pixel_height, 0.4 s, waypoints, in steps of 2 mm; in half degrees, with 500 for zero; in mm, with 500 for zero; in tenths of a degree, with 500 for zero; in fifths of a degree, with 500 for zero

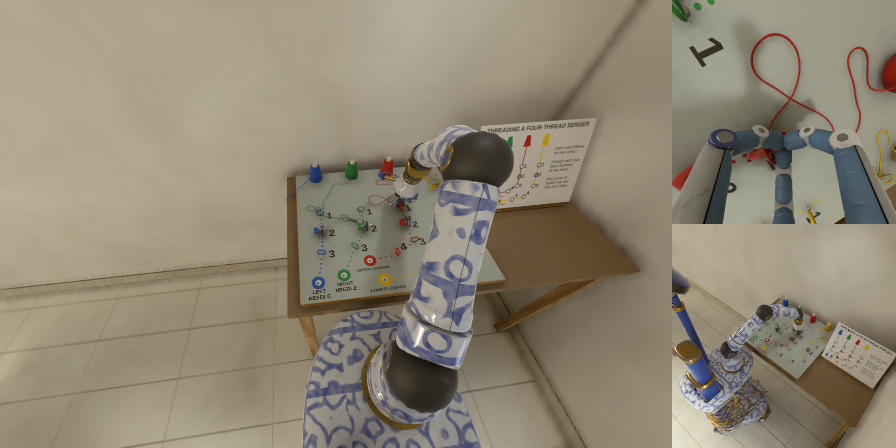R 232 655 634, -6 97 25, 74 -13 66, 0, tips 0 -8 133, 7 4 133, -7 4 133. Base. Head -6 51. Camera 1457, 0 78 62, 100 0 0

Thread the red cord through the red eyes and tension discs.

R397200401509496502500t500502498i499499499m503498498 B500500500 E501500
